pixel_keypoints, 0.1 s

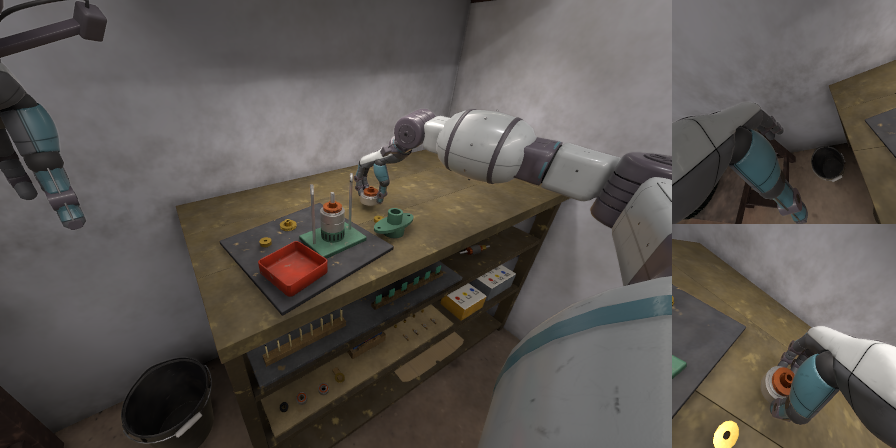R 113 -96 910, -1 84 54, -59 -44 68, 49, tips 21 21 153, 35 93 155, 8 88 154. L -361 -33 369, 0 85 53, 79 33 -52, 119, tips 22 14 152, 30 -130 154, 6 -130 154. Camera 449, 0 -85 -53

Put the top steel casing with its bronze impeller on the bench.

R536404506540463512528453501t503537491i497480496m500484495 L159308498
